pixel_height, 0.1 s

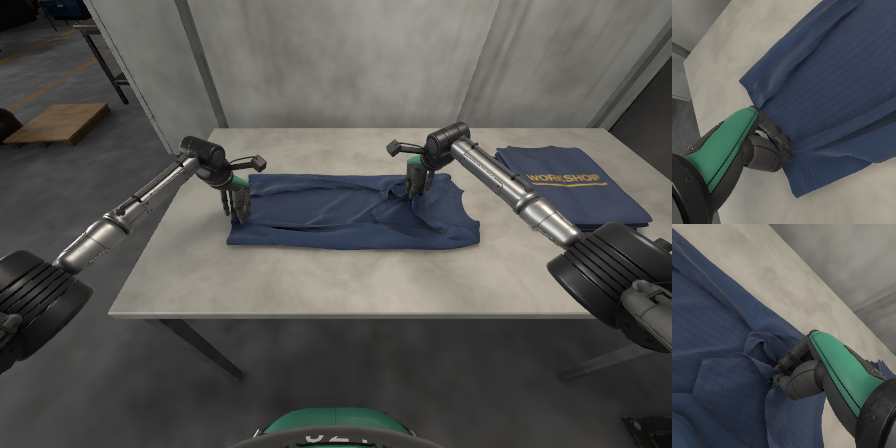R 208 496 544, 1 99 -15, 0 15 99, 0, tips 16 35 124, 21 49 125, 3 44 124, -13 47 122, -28 49 109. L -243 518 472, 0 94 -35, -1 -35 -94, 0, tips 16 -35 125, 22 -49 125, 8 -51 125, -12 -47 122, -28 -49 110. Base. Head 0 45. Camera 550, 0 76 65, 100 0 0

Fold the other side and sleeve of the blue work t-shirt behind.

R410188056504500500500t504535483i497479489m502493495r500500500l500500500 L243215032500500500501t504459478i496522489m497511494r500500500l500500500 E500500
